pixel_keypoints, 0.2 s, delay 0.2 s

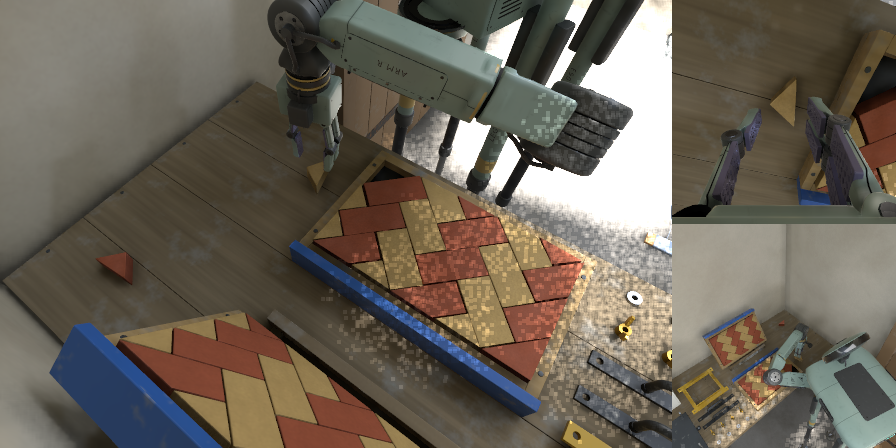R -38 -127 705, 1 54 84, 94 29 -20, 50. Base. Camera 1454, -1 -54 -84

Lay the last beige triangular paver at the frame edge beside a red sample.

R473332546460400540495415540 B500500500
